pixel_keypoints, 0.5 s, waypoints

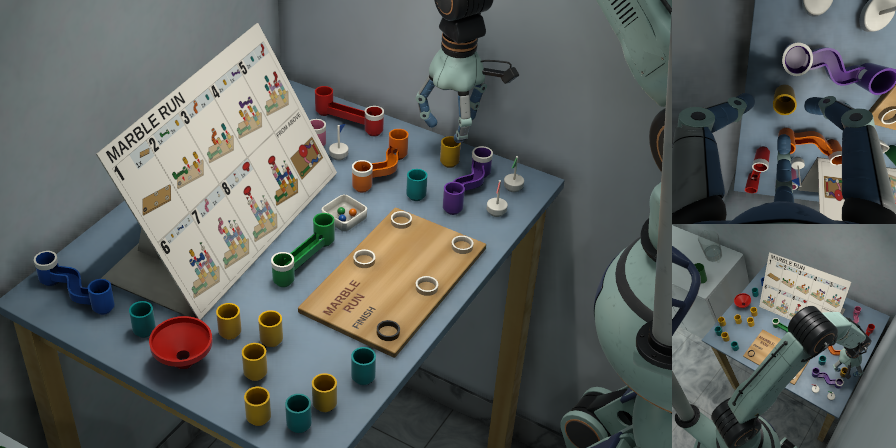R 204 -176 1926, 0 76 65, -73 44 -52, 61, tips 0 -46 147, 30 18 147, -30 18 147. Base. Camera 1202, -1 -76 -65

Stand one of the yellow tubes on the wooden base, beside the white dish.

R620261500624340496605356504t500515499i491495498m509495498
